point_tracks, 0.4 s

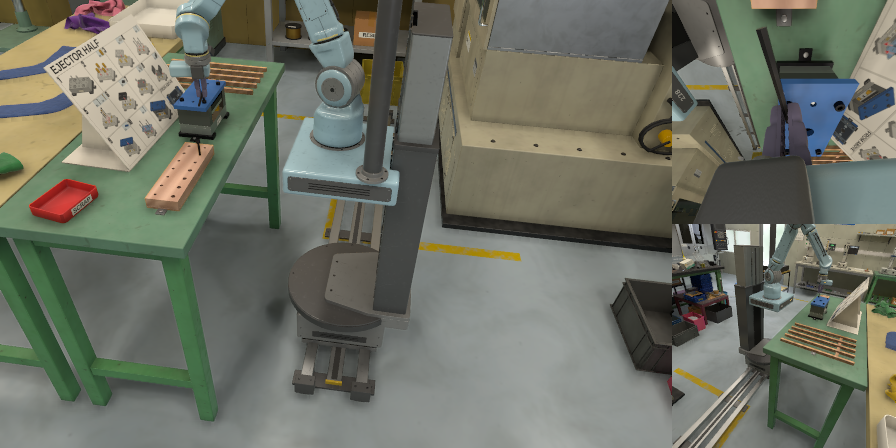R -381 -376 1423, -4 76 65, -100 3 -10, 5. Base. Camera 1597, 4 -77 -63
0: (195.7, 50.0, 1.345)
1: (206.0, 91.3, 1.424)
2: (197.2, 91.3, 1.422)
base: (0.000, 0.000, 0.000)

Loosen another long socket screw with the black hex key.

0: (198.2, 50.4, 1.349)
1: (207.2, 91.2, 1.430)
2: (200.1, 92.0, 1.423)
